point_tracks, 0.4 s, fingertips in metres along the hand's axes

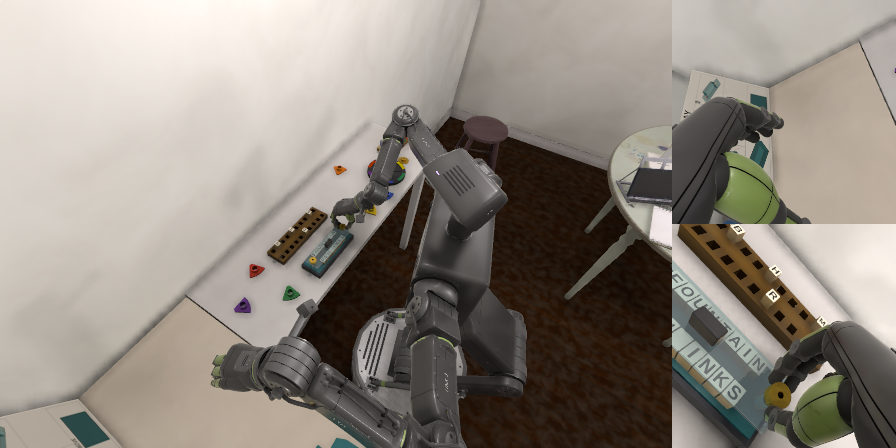R 25 7 1322, 0 64 77, -94 -27 22, 17, tips 14 31 124, 24 62 125, 6 63 125, -10 40 61, -21 40 55. L -156 287 681, 0 64 77, 94 25 -21, 96, tips 15 12 123, 21 -106 124, 4 -106 125, -13 -107 122, -28 -104 102. Base. Camera 1087, 0 -64 -77
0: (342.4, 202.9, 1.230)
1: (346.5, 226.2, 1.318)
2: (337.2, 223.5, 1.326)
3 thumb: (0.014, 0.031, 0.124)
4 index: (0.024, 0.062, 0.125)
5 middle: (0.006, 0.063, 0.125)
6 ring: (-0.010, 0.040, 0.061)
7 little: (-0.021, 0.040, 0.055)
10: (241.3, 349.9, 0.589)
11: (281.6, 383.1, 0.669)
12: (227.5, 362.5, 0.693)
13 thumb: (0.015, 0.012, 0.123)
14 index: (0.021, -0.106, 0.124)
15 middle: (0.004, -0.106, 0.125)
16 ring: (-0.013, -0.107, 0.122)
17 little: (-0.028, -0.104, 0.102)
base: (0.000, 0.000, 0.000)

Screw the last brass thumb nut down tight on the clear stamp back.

0: (342.6, 203.5, 1.229)
1: (343.2, 227.4, 1.315)
2: (340.3, 223.4, 1.327)
3 thumb: (0.017, 0.044, 0.120)
4 index: (0.023, 0.055, 0.123)
5 middle: (0.006, 0.057, 0.123)
6 ring: (-0.010, 0.041, 0.058)
7 little: (-0.021, 0.040, 0.053)
10: (241.1, 350.1, 0.589)
11: (281.4, 383.3, 0.669)
12: (227.3, 362.7, 0.693)
